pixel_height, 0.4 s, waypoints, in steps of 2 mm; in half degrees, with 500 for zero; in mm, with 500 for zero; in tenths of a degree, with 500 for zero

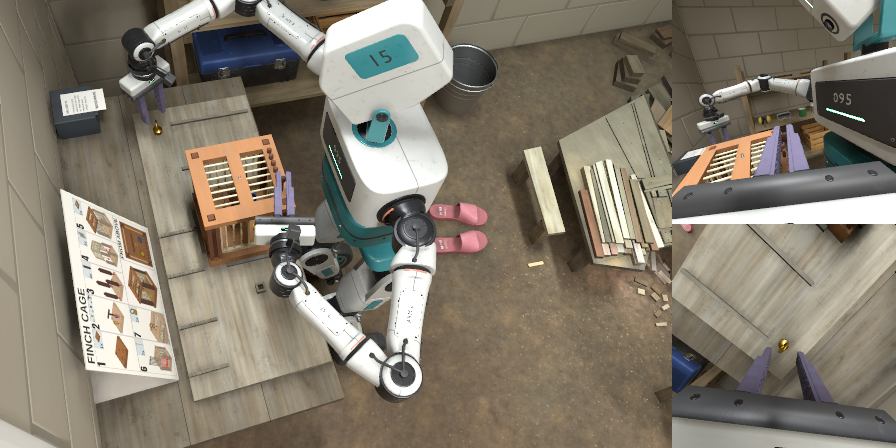R -338 1366 1054, 0 100 0, -63 0 -77, 46. L 25 1164 742, -6 7 100, 100 1 6, 11. Base. Camera 2328, 11 87 47, 99 -12 0

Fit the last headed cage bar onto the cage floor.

L282184568500500500489 B500500500
